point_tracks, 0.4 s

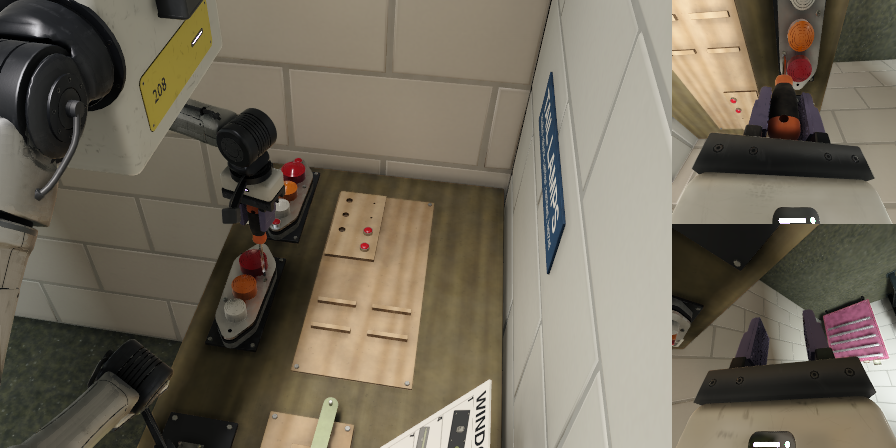R -316 274 1004, -31 44 84, -67 52 -52, 44. L -140 -13 1165, 1 72 69, -91 -28 30, 31. Camera 1010, -1 -72 -70
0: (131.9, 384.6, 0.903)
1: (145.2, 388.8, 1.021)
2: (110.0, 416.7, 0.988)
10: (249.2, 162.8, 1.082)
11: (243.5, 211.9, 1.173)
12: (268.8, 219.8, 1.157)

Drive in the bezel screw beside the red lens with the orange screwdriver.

0: (131.9, 384.8, 0.903)
1: (145.2, 389.0, 1.021)
2: (110.0, 416.9, 0.988)
10: (248.3, 162.9, 1.083)
11: (250.3, 217.8, 1.163)
12: (260.9, 213.8, 1.170)
